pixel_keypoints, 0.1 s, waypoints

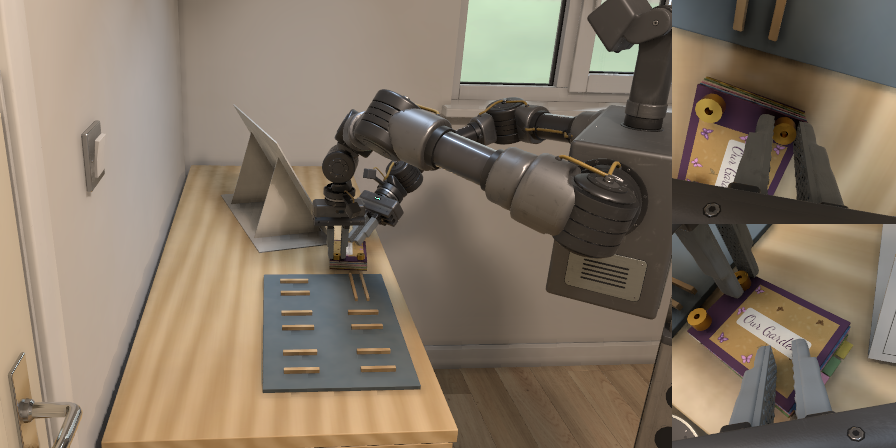R 47 33 1614, -59 75 -31, -71 -29 64, 14. L 2 64 1529, -4 93 37, -99 1 -13, 17. Base. Camera 1483, 4 -93 -37

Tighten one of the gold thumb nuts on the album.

R547469501524527502514521502 L502466501494538507505542494
